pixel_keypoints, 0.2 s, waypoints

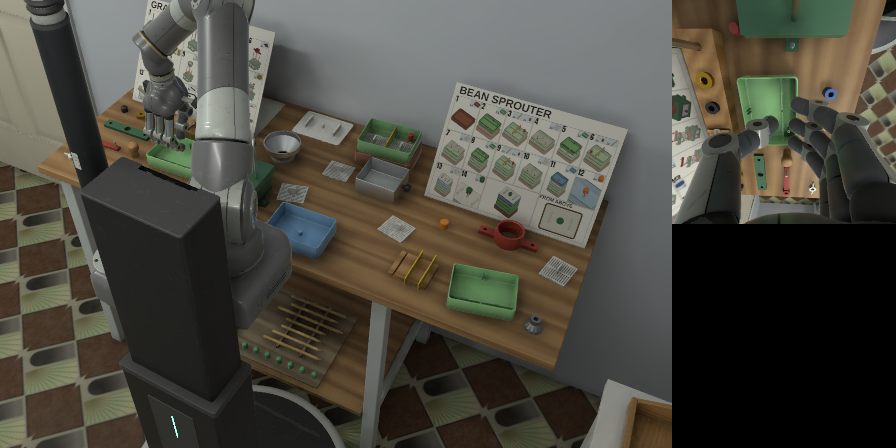R -415 -226 1871, 1 69 72, -48 64 -60, 13, tips 0 -20 176, 30 17 178, 0 17 178, -30 17 178. Base. Camera 1282, 2 -71 -70

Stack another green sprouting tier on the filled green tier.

R324332508336379509328394507t500500500i500500500m500500500r500501500 B500500500
